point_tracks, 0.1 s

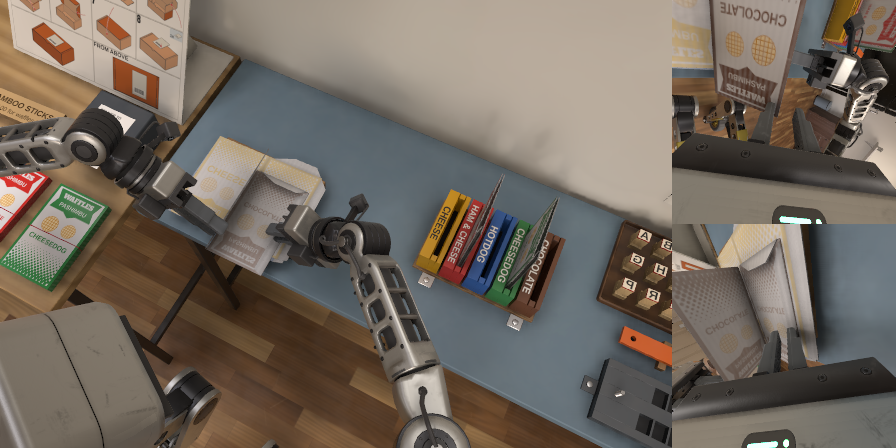R -100 15 940, -67 -6 74, 58 58 57, 10. L -187 3 843, 67 58 47, 59 -4 -80, 26. Base. Camera 906, 0 -41 -91
0: (322.3, 237.4, 0.851)
1: (270.7, 226.8, 0.931)
2: (282.2, 236.9, 0.949)
10: (147.3, 176.4, 0.787)
11: (219.0, 224.2, 0.824)
12: (206.4, 225.3, 0.861)
base: (0.000, 0.000, 0.000)

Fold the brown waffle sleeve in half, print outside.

0: (321.2, 241.0, 0.864)
1: (270.5, 231.7, 0.945)
2: (282.8, 242.3, 0.963)
10: (168.0, 188.5, 0.810)
11: (237.1, 234.1, 0.844)
12: (226.7, 235.4, 0.877)
